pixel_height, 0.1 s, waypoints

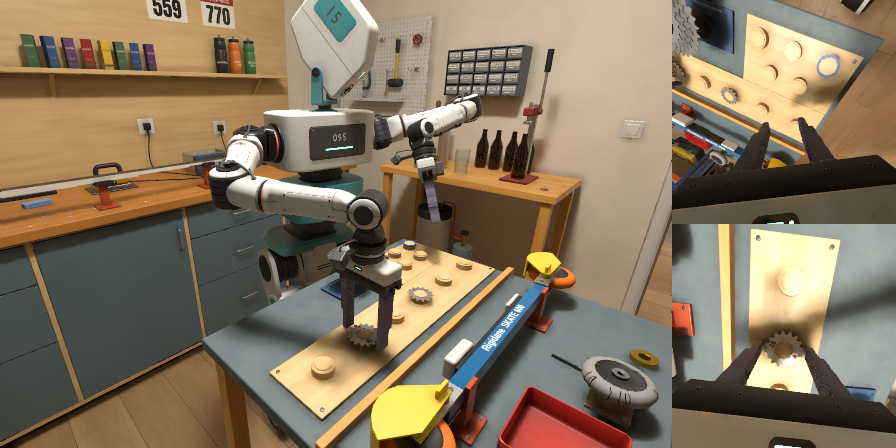R 58 456 585, 0 100 0, -69 0 73, 80. L 285 349 945, 15 90 -42, 30 36 88, 52. Base. Camera 481, 0 36 93, 100 0 0

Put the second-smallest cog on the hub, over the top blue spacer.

R364330025500500500450 L435218132
